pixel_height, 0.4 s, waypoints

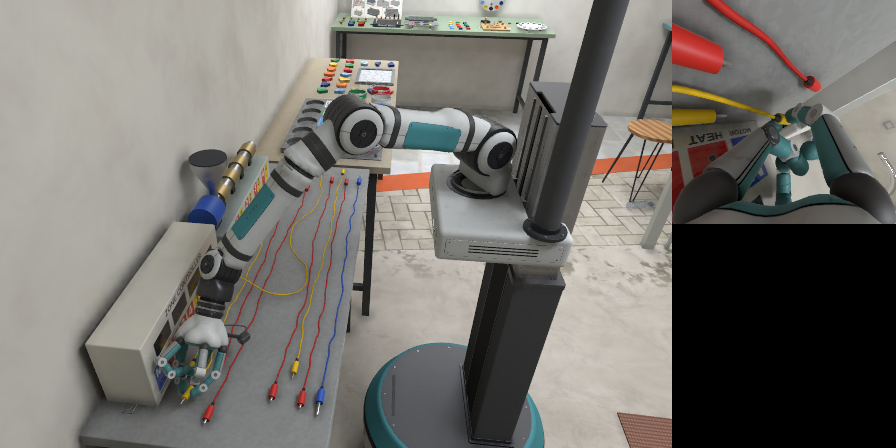R -294 834 640, -21 70 -69, -21 -72 -66, 38, tips 0 28 100, 12 -1 145, 16 22 107, -16 21 108, -11 -2 144. Base. Camera 872, 0 56 83, 100 0 0

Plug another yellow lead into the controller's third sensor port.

R200349075501535500501t500500500i482501489m500500500r500500500l517501489 B500500500
